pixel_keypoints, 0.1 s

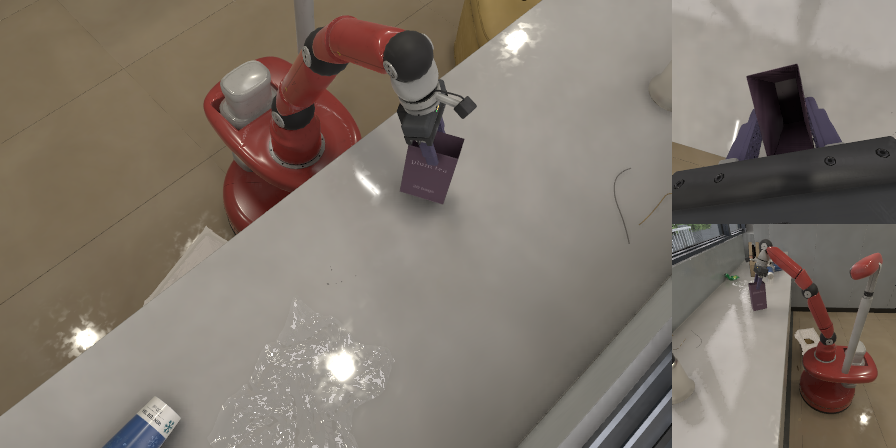R 185 -142 1081, 33 53 78, -34 84 -43, 47. Camera 1882, 0 -45 -89

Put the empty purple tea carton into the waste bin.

R562303487584357484571394486
